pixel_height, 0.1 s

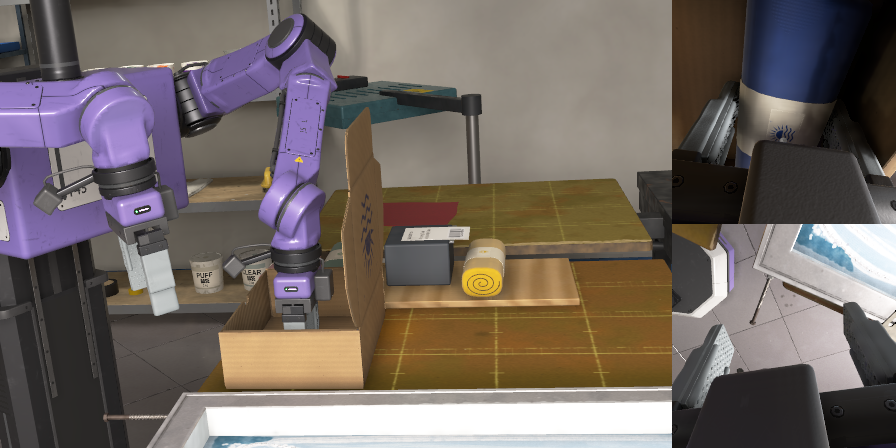R -241 330 988, 8 100 4, 44 0 -90, 94. L -84 496 1168, -1 100 0, -15 0 -99, 71. Base. Camera 527, -2 26 96, 100 8 0

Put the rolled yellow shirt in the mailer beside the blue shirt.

R152288196 L301334054500500500509 B500500500
